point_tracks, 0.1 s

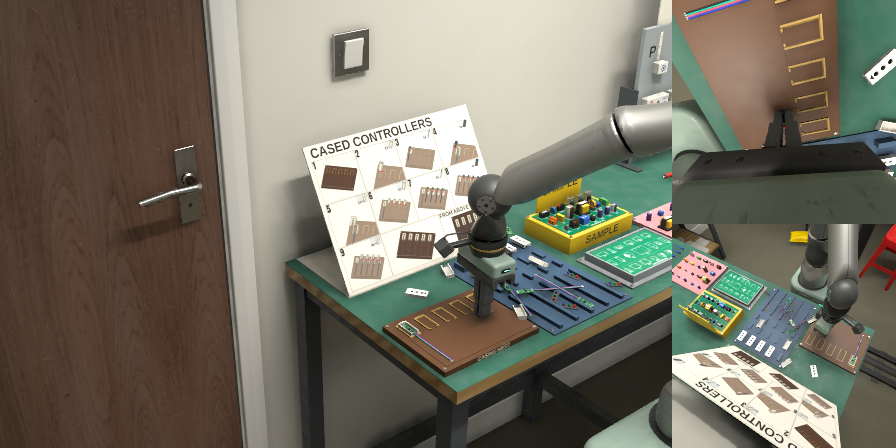R 266 152 1528, 2 89 46, -45 -40 80, 4. Camera 857, -2 -89 -45
0: (485.7, 248.9, 1.473)
1: (485.3, 309.7, 1.519)
2: (477.6, 303.4, 1.537)

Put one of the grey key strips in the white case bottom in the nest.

0: (485.1, 244.1, 1.468)
1: (484.0, 304.8, 1.515)
2: (477.7, 299.5, 1.531)
